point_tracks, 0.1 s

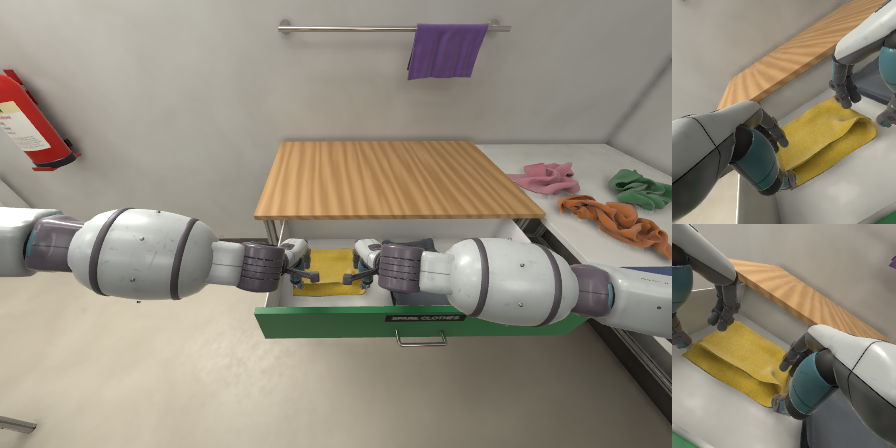R 73 143 692, -8 66 74, -10 -75 66, 44, tips 21 26 153, 30 90 155, 6 90 155. L -97 143 689, 7 67 74, -7 74 -67, 44, tips 21 -26 153, 30 -90 154, 6 -90 154. Base. Head 0 42. Camera 671, 0 -74 -67
0: (367.9, 248.3, 0.603)
1: (362.3, 282.9, 0.671)
2: (358.6, 263.3, 0.713)
3: (0.021, 0.026, 0.153)
4: (0.030, 0.090, 0.155)
5: (0.006, 0.090, 0.155)
10: (292.7, 247.7, 0.601)
11: (299.3, 282.9, 0.668)
12: (302.9, 263.4, 0.710)
13: (0.021, -0.026, 0.153)
14: (0.030, -0.090, 0.154)
15: (0.006, -0.090, 0.154)
base: (0.000, 0.000, 0.000)
head: (0.001, 0.731)

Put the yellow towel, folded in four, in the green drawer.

0: (364.8, 251.8, 0.614)
1: (359.2, 284.7, 0.685)
2: (355.6, 264.9, 0.726)
10: (292.9, 252.0, 0.612)
11: (299.7, 285.1, 0.682)
12: (303.2, 265.3, 0.723)
13: (0.022, -0.026, 0.153)
15: (0.006, -0.091, 0.154)
head: (0.001, 0.729)
